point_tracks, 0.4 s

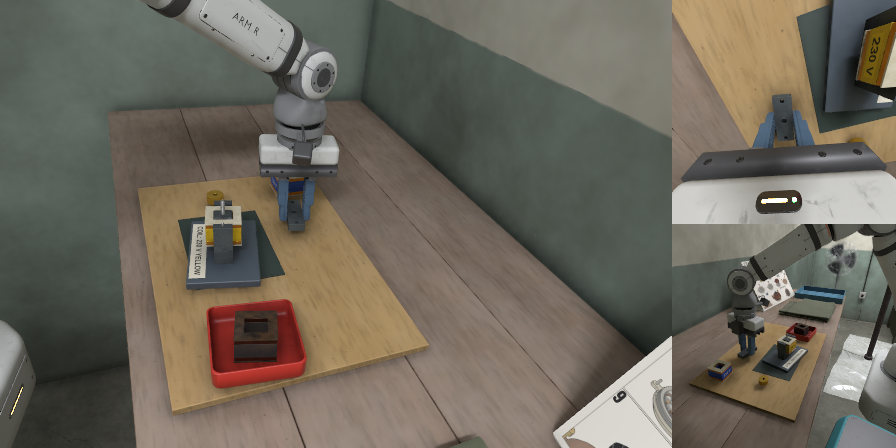R -65 -20 784, -10 82 56, -98 2 -20, 25. Camera 1305, 10 -82 -56
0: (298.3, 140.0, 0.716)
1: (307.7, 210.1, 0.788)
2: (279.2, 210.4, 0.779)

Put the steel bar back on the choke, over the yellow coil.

0: (271.6, 102.3, 0.649)
1: (276.2, 182.7, 0.718)
2: (261.6, 182.7, 0.714)
